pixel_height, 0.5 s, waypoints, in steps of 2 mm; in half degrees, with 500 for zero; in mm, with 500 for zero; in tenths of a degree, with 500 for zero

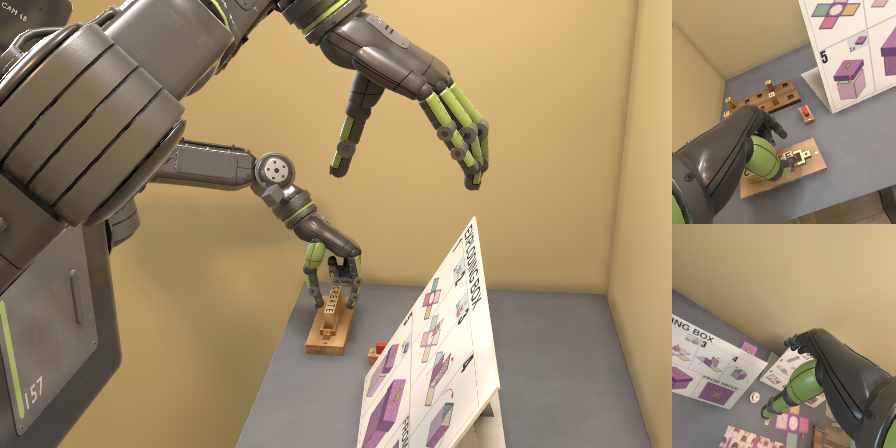R 55 244 731, 0 100 0, 98 0 -18, 96, tips 15 -12 123, 21 106 124, 4 106 125, -13 107 122, -28 104 102. L -17 633 1236, -3 95 -30, -100 0 10, 20, tips 15 -23 124, 15 -72 126, 6 -44 72, -10 -40 63, -21 -39 58. Base. Camera 1504, -1 38 93, 100 2 0

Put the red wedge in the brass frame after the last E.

R406166629500500500500 L379321433534506496501t500500500i500500500m500500501r500500503l500501501 B500500500
